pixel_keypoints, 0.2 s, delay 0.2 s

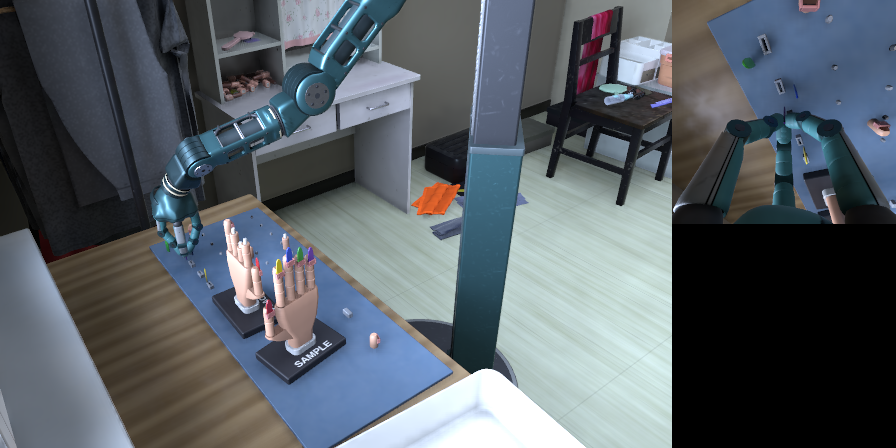R -335 56 1315, 4 84 53, 97 10 -22, 0, tips 0 -7 152, 8 5 152, -4 3 151. Base. Camera 783, -4 -85 -53

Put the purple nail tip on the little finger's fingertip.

R339430461345505462354506463t500506497i492495495m504498498 B500500500
